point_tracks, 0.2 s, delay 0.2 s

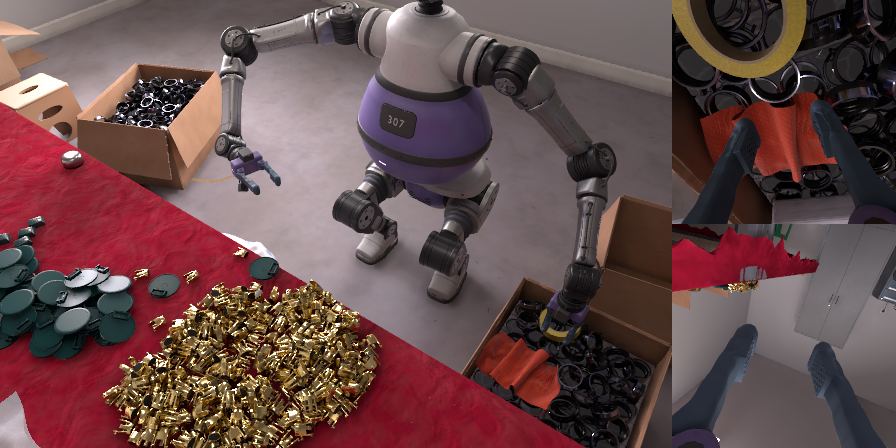R -187 -107 1399, 57 55 -61, 82 -41 40, 48. L 605 296 1438, -2 76 65, 74 45 -50, 47. Camera 1590, -2 -73 -69
0: (243.8, 161.1, 1.472)
1: (253.7, 187.6, 1.386)
2: (275.8, 178.1, 1.413)
10: (569.5, 301.9, 1.360)
11: (567.7, 337.7, 1.421)
12: (544.4, 324.3, 1.454)

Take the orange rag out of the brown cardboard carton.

0: (243.8, 161.0, 1.472)
1: (253.6, 187.5, 1.386)
2: (275.7, 178.0, 1.413)
10: (565.0, 304.8, 1.355)
11: (562.3, 341.3, 1.415)
12: (539.7, 326.9, 1.450)
